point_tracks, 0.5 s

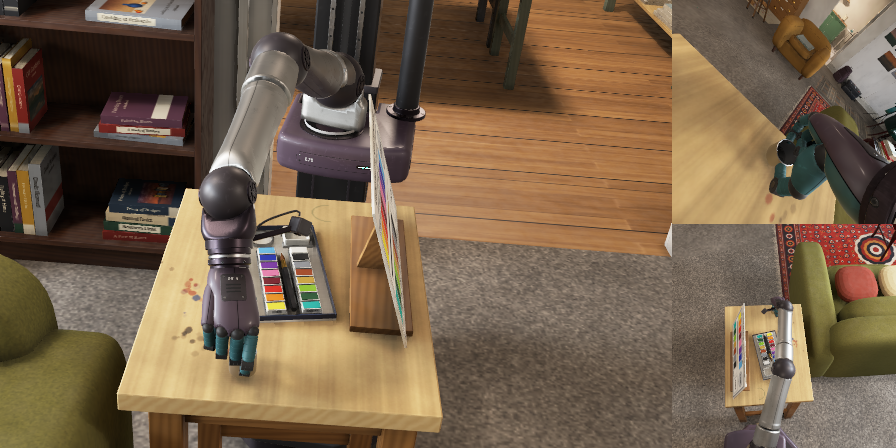R -133 193 1183, -9 85 52, 18 52 -83, 20, tips 17 22 106, 17 70 107, 6 43 68, -10 40 61, -21 40 56. Base. Camera 818, 9 -85 -52
0: (243.0, 291.4, 1.121)
1: (239.2, 351.1, 1.200)
2: (241.7, 369.9, 1.167)
3: (0.017, 0.022, 0.106)
4: (0.017, 0.070, 0.107)
5: (0.006, 0.043, 0.068)
6: (-0.010, 0.040, 0.061)
7: (-0.021, 0.040, 0.056)
base: (0.000, 0.000, 0.000)

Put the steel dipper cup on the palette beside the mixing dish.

0: (249.7, 240.6, 1.200)
1: (242.5, 303.3, 1.271)
2: (251.1, 312.2, 1.254)
3: (0.017, 0.029, 0.104)
4: (0.018, 0.063, 0.105)
5: (0.006, 0.044, 0.065)
6: (-0.009, 0.040, 0.058)
7: (-0.021, 0.041, 0.052)
